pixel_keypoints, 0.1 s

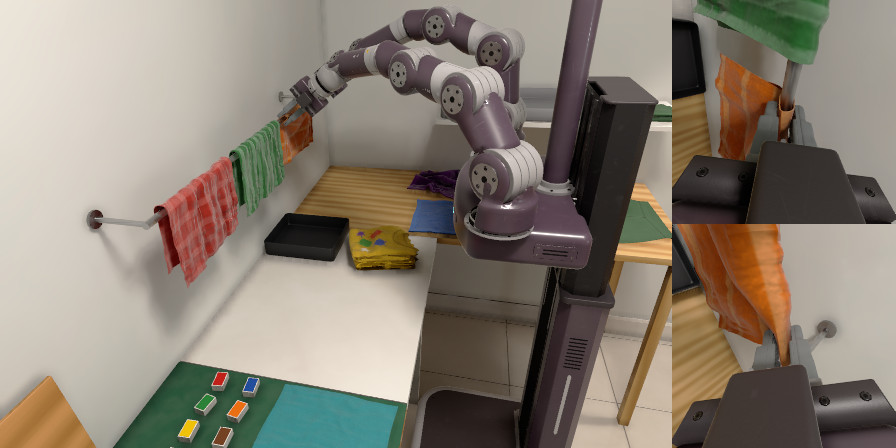R -85 -397 1495, -72 47 50, -63 -75 -20, 17. L -142 -300 1325, -72 48 50, -64 -74 -21, 17. Base. Camera 1565, -5 -88 -48

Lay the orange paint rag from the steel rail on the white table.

R500275498476315497471306499 L480299497447332498453343497 B500500500
